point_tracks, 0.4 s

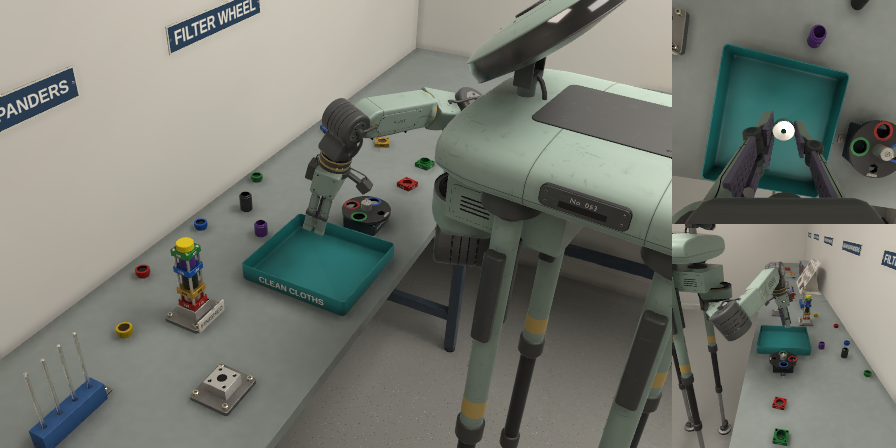R -38 -9 1426, -23 74 63, 31 -56 77, 26. Base. Camera 899, 0 -83 -55
0: (329.8, 173.9, 1.350)
1: (313.2, 225.0, 1.408)
2: (320.4, 212.8, 1.444)
base: (0.000, 0.000, 0.000)

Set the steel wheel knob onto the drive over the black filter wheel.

0: (351.0, 151.3, 1.423)
1: (342.3, 201.0, 1.486)
2: (347.1, 192.0, 1.513)
